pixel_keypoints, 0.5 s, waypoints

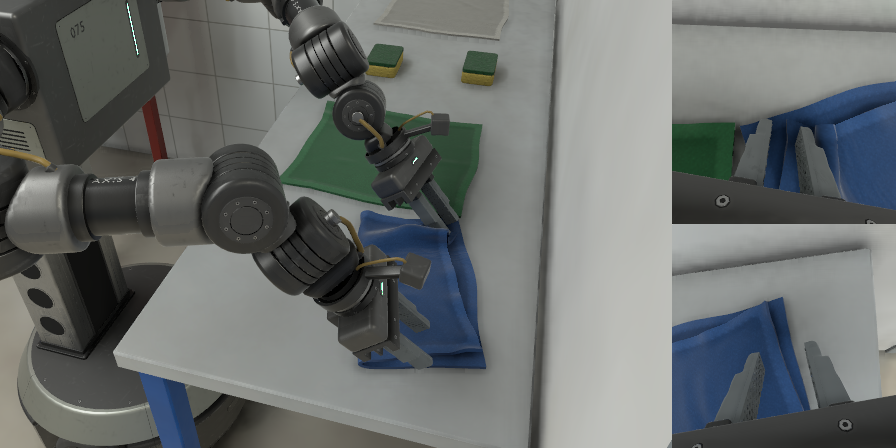R 95 134 727, 62 54 56, -4 74 -67, 38. L 159 -2 929, 61 75 26, -48 61 -64, 24. Camera 1446, 0 -77 -64

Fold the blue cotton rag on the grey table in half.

R518597500 L558408498602509506607496490
